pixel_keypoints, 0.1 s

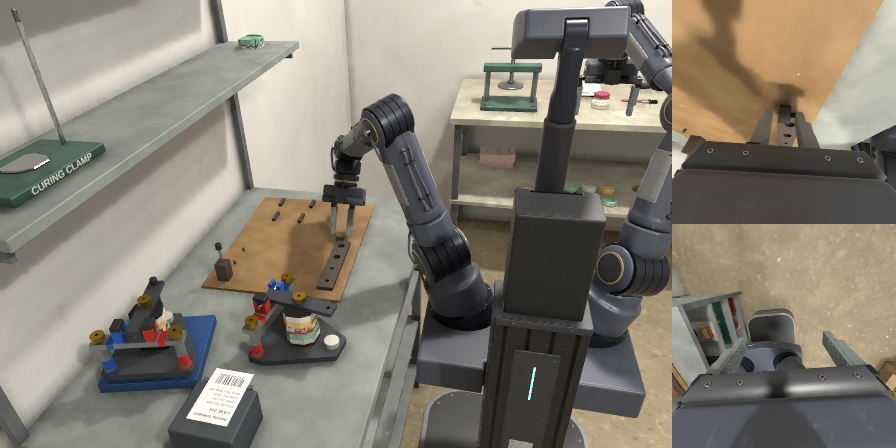R 667 -285 1292, 7 85 53, 96 8 -26, 110. L 13 18 1412, -10 99 6, 97 12 -23, 32. Base. Camera 799, -7 -85 -53

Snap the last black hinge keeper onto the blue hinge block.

R773257500735328500792330500 L508448500512514501496511499 B500500500
